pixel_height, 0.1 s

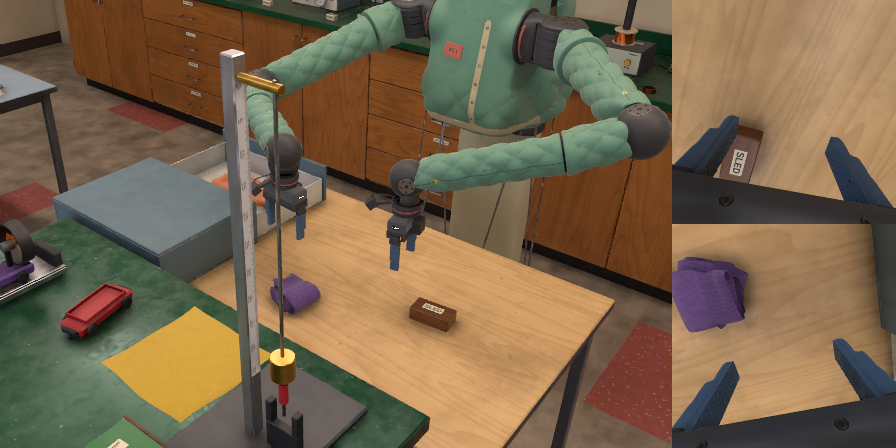R -112 923 1543, 0 100 1, -74 -1 68, 94. L 177 944 1451, 0 100 0, 47 0 88, 86. Base. Camera 1065, 1 51 86, 100 -2 0

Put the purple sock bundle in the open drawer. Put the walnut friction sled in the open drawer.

R287238132499503501508 L415269106500506500500
